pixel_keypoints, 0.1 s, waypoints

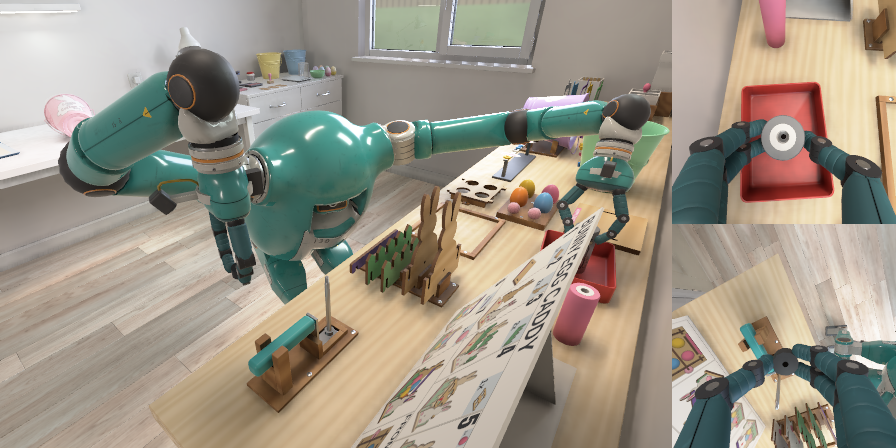R -131 58 503, 3 87 50, -47 -43 77, 18, tips 0 -18 145, 12 17 146, -12 17 147. L 490 17 721, -25 96 12, -78 -27 56, 33, tips 0 25 145, 12 -25 147, -12 -25 147. Base. Camera 1261, -3 -86 -50

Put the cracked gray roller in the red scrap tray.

R388442500407568512402554490t500511496i500490497m500490496 L765426504729508505763521501t500503500i500497500m500497500 B500500500
